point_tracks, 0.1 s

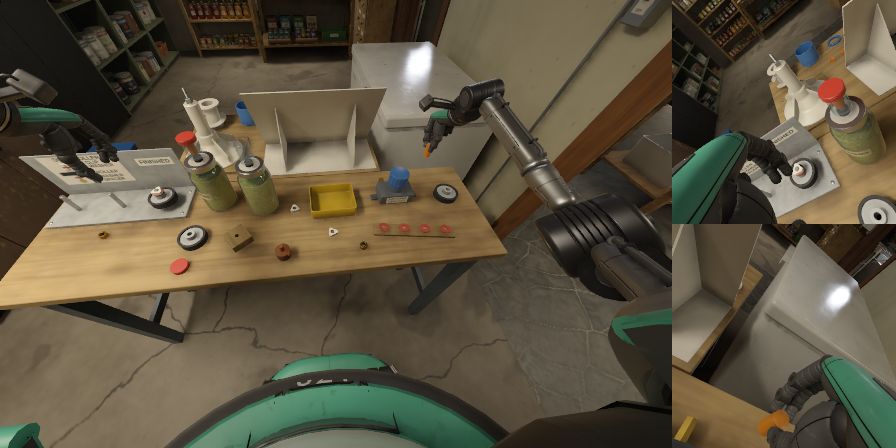R 288 -240 686, 0 58 81, 2 -81 58, 10, tips 15 33 124, 24 59 125, 6 58 125, -10 42 56, -22 41 51. L -458 -114 437, -1 59 81, 21 79 -58, 45, tips 15 -17 124, 23 -76 125, 6 -77 125, -10 -40 66, -21 -39 60. Base. Camera 555, 1 -59 -81
0: (444.9, 105.2, 0.588)
1: (430.2, 147.7, 0.677)
2: (428.0, 141.7, 0.695)
3: (0.015, 0.033, 0.124)
4: (0.024, 0.059, 0.125)
5: (0.006, 0.058, 0.125)
6: (-0.010, 0.042, 0.056)
7: (-0.022, 0.041, 0.051)
10: (34.3, 101.2, 0.340)
11: (93.5, 175.7, 0.418)
12: (106.6, 154.4, 0.456)
13: (0.015, -0.017, 0.124)
14: (0.023, -0.076, 0.125)
15: (0.006, -0.077, 0.125)
16: (-0.010, -0.040, 0.066)
17: (-0.021, -0.039, 0.060)
base: (0.000, 0.000, 0.000)

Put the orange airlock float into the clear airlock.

0: (434.0, 94.0, 0.557)
1: (420.0, 139.2, 0.649)
2: (418.0, 135.1, 0.660)
3: (0.016, 0.044, 0.121)
4: (0.023, 0.053, 0.123)
5: (0.006, 0.054, 0.123)
6: (-0.011, 0.042, 0.056)
7: (-0.022, 0.042, 0.051)
10: (34.3, 101.4, 0.340)
11: (93.5, 175.8, 0.418)
12: (106.6, 154.5, 0.456)
17: (-0.021, -0.039, 0.059)
